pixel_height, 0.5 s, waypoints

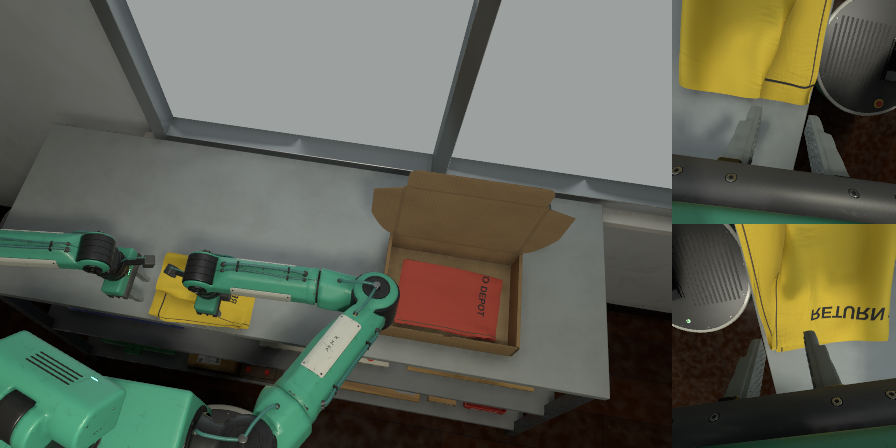R -288 1349 468, -1 100 1, 16 -1 99, 38. L -483 1342 505, 17 98 -2, -16 1 -99, 42. Base. Camera 1457, 0 89 45, 100 0 0

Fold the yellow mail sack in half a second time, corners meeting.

R178290084498500501493 L125266090490499437500 B500500500
